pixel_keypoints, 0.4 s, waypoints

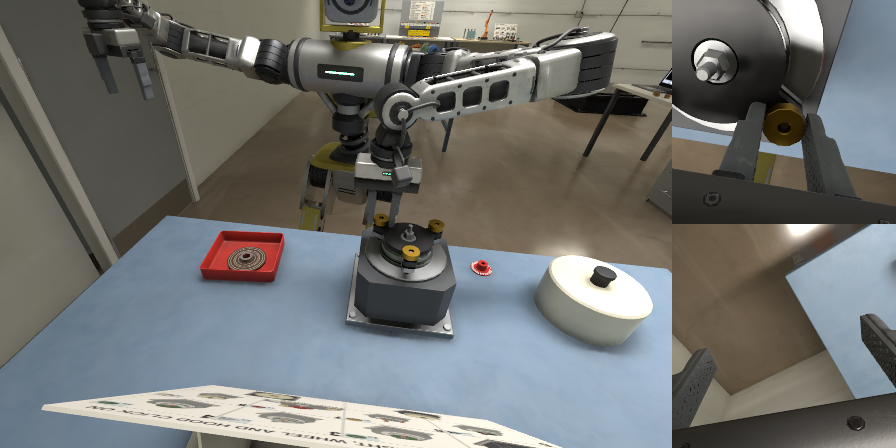R -470 -303 704, -2 82 58, 90 27 -35, 110. L 88 -11 598, -2 81 58, -99 -12 12, 29. Base. Camera 498, 2 -82 -57

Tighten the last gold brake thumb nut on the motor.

R273208499 L553405499535480529556504466 B500500500
